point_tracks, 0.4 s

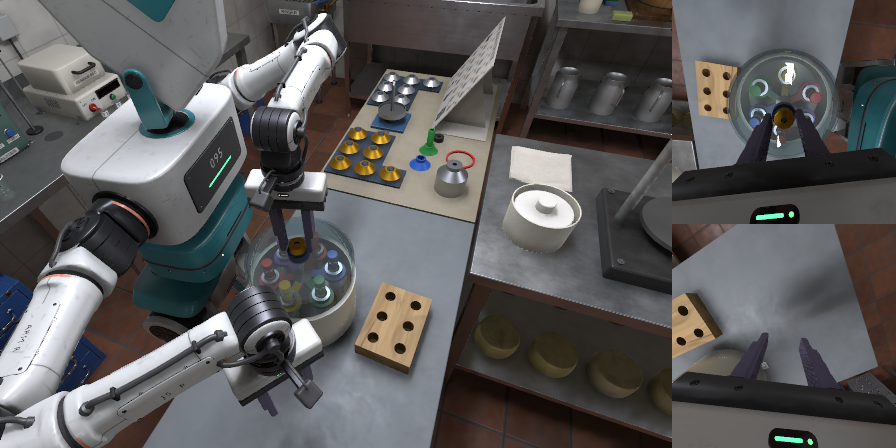R -78 285 627, 4 68 73, -84 42 -34, 55. L -76 38 735, 4 67 74, -99 -7 12, 41. Base. Camera 1654, -4 -68 -73
0: (276.8, 365.5, 0.539)
1: (307.5, 381.7, 0.639)
2: (267.9, 407.3, 0.614)
10: (287.9, 198.0, 0.646)
11: (280.8, 241.3, 0.738)
12: (311.4, 243.6, 0.731)
base: (0.000, 0.000, 0.000)

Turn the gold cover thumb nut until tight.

0: (277.0, 365.3, 0.538)
1: (307.7, 381.6, 0.639)
2: (268.1, 407.2, 0.614)
10: (288.0, 197.5, 0.646)
11: (283.7, 250.9, 0.720)
12: (307.7, 233.7, 0.748)
